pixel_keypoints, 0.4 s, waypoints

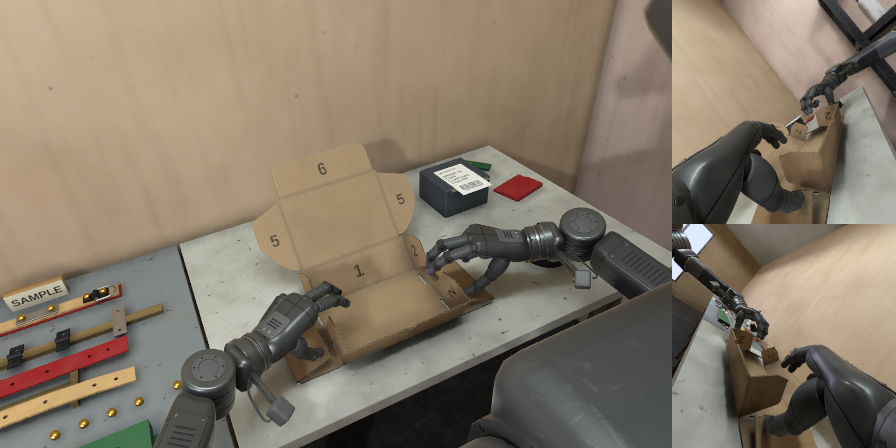R 203 95 854, -62 63 48, -79 -51 -34, 75, tips 16 3 125, 23 93 125, 6 94 125, -10 40 66, -21 39 60. L -12 167 789, 51 25 82, -40 92 -2, 75, tips 16 -3 124, 24 -93 126, 6 -94 125, -10 -40 66, -21 -40 59. Base. Camera 658, -10 -81 -58

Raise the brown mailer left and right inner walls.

R667519501633600502593559500t500498500i500500500m500500500r500500500l500500500 L448644502480694502504610502t500502500i500500499m500501500r500500500l500500500 B500500500
